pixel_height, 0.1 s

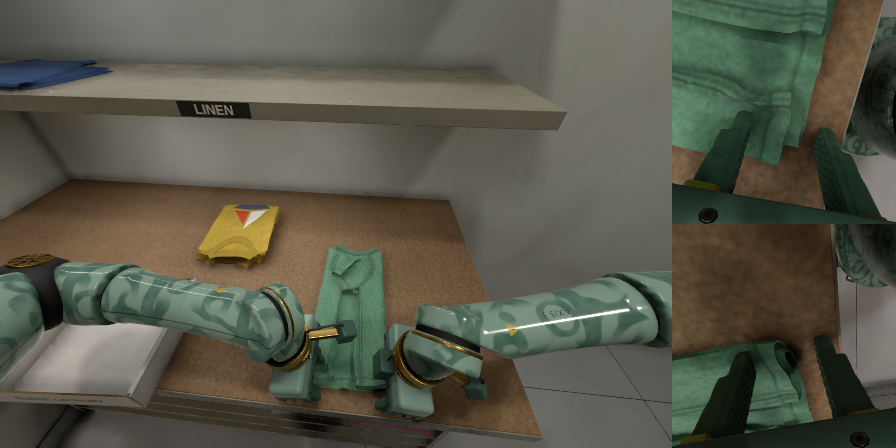R 79 500 162, -24 97 7, -9 5 -99, 44. L -35 500 177, 24 97 4, -9 6 -99, 46. Base. Head 6 40. Camera 515, 0 65 76, 100 0 0

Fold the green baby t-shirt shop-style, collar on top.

R381385013500500500499 L315376013500500500501 B500500500
